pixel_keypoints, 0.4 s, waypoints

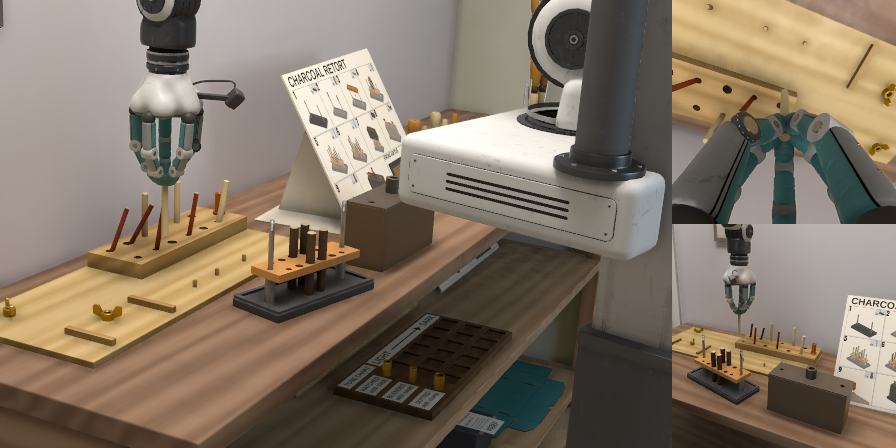R -245 -73 1617, -6 95 29, -87 9 -48, 5, tips 0 -9 147, 9 -2 148, 6 9 147, -7 10 147, -10 -3 147. Base. Camera 580, 6 -96 -29

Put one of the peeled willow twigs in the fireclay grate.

R393284481398408480384409483t500512492i482504488m490486489r510485489l515506491 B500500500
